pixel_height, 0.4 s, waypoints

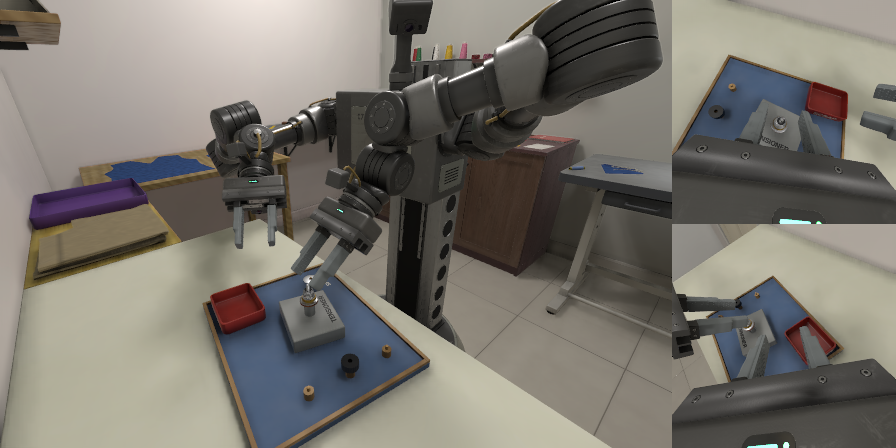R -147 253 490, 9 60 -80, -99 0 -11, 44. L -50 276 415, -60 66 -45, -59 0 81, 43. Camera 388, -1 42 91, 100 3 0

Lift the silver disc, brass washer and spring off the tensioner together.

R254238135 L308284090500500500495
